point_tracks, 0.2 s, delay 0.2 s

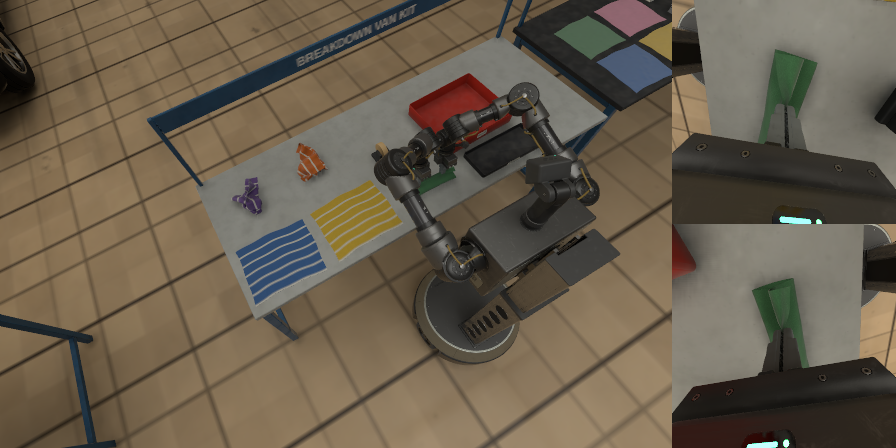R 477 -240 1580, 14 53 84, 42 73 -54, 2. L 362 -186 1562, 15 53 83, -46 -71 53, 2. Base. Camera 1407, -9 -45 -89
0: (444.5, 150.6, 1.479)
1: (440.0, 167.8, 1.586)
2: (442.9, 171.0, 1.574)
10: (418.1, 162.9, 1.462)
11: (415.3, 179.5, 1.568)
12: (418.2, 182.7, 1.556)
base: (0.000, 0.000, 0.000)

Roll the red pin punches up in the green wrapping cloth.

0: (441.2, 149.7, 1.500)
1: (437.5, 167.2, 1.605)
2: (440.5, 170.5, 1.591)
10: (415.2, 162.0, 1.482)
11: (412.9, 178.9, 1.587)
12: (416.1, 182.3, 1.573)
